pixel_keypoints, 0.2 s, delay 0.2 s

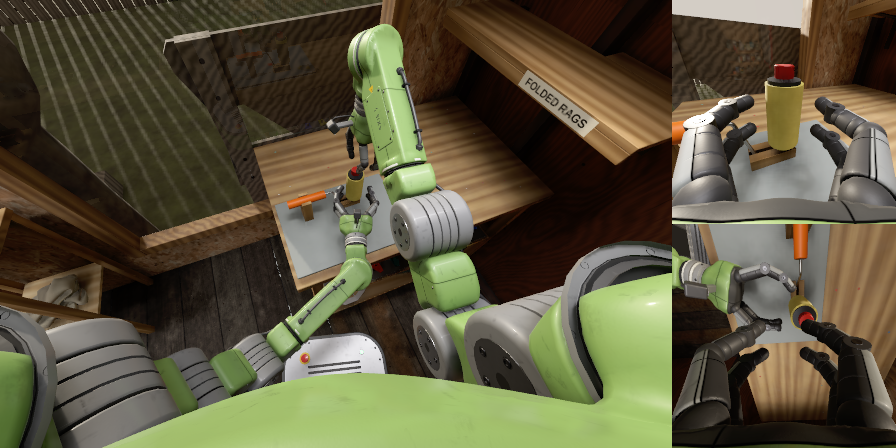R 68 -167 655, 0 50 87, -31 -82 47, 39, tips 19 -27 147, 18 27 147, -18 27 147, -18 -27 147. L 59 -94 767, 2 -87 49, 100 2 -1, 67, tips 19 42 146, 18 -42 147, -18 -42 147, -18 42 146. Base. Camera 1513, 0 -49 -87

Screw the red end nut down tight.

R530351523534411534516404504t500499500i500501500m500501500r500500500 L519483532528435530508434530t500488500i500512500m500512500r500488500 B500500500
